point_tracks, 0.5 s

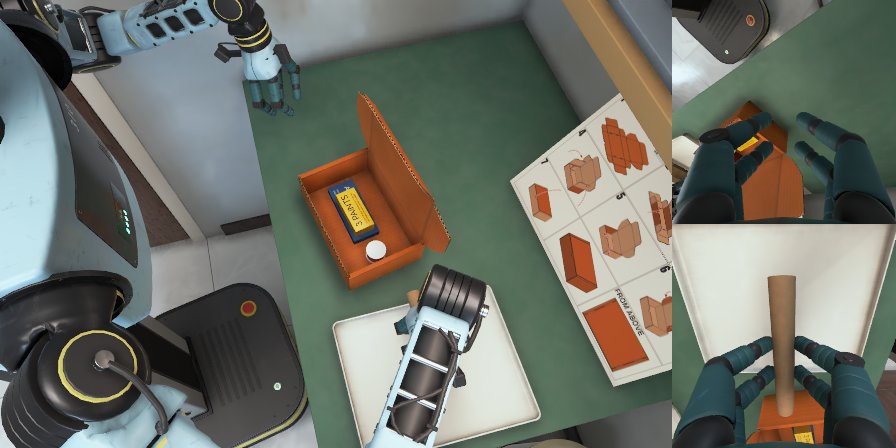R 148 182 796, 5 42 90, -97 23 -6, 17, tips 19 -17 130, 19 16 131, -19 17 131, -19 -16 130. L -98 -231 939, 26 55 79, 29 -83 48, 24, tips 19 20 131, 19 -20 131, -19 -20 131, -19 20 131. Base. Camera 901, -4 -43 -90
0: (438.2, 318.0, 0.687)
1: (438.7, 334.1, 0.797)
2: (416.4, 339.7, 0.794)
3: (0.019, -0.017, 0.130)
4: (0.019, 0.016, 0.131)
5: (-0.019, 0.017, 0.131)
6: (-0.019, -0.016, 0.130)
10: (258.5, 47.7, 0.844)
11: (286.9, 92.4, 0.950)
12: (278.8, 109.0, 0.928)
13: (0.019, 0.020, 0.131)
14: (0.019, -0.020, 0.131)
15: (-0.019, -0.020, 0.131)
16: (-0.019, 0.020, 0.131)
base: (0.000, 0.000, 0.000)

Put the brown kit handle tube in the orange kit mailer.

0: (394.7, 239.8, 0.727)
1: (395.9, 266.1, 0.836)
2: (383.4, 270.1, 0.834)
3: (0.019, -0.006, 0.126)
4: (0.019, -0.002, 0.123)
5: (-0.019, -0.002, 0.123)
6: (-0.019, 0.003, 0.122)
10: (258.6, 47.6, 0.845)
11: (287.0, 92.2, 0.950)
12: (278.9, 108.9, 0.929)
13: (0.019, 0.021, 0.131)
